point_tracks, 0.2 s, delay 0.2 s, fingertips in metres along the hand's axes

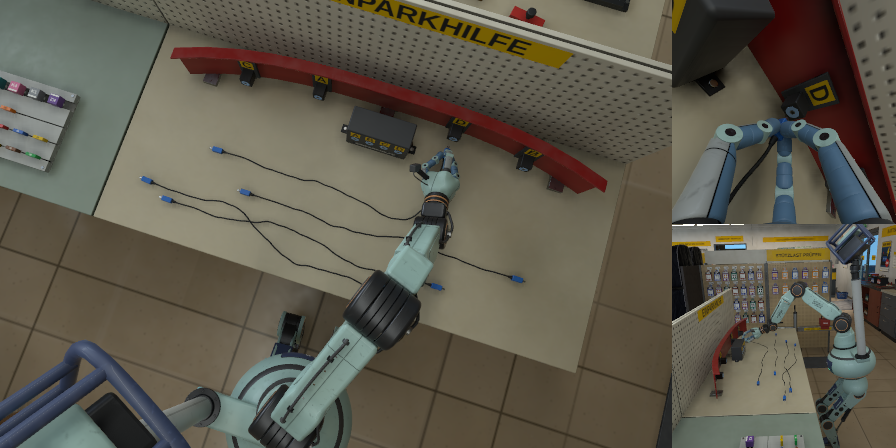R 289 -179 1165, 28 -79 54, 89 1 -45, 4, tips 0 -13 145, 3 1 145, -12 8 146. Base. Camera 1193, 0 -13 -99
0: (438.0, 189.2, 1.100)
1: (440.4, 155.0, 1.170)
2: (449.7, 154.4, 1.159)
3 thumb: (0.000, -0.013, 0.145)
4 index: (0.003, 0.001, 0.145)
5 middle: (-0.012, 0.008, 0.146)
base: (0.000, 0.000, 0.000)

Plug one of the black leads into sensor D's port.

0: (442.1, 183.4, 1.101)
1: (444.9, 150.4, 1.172)
2: (452.6, 149.8, 1.163)
3 thumb: (-0.001, 0.004, 0.135)
4 index: (0.000, -0.001, 0.143)
5 middle: (0.005, -0.011, 0.131)
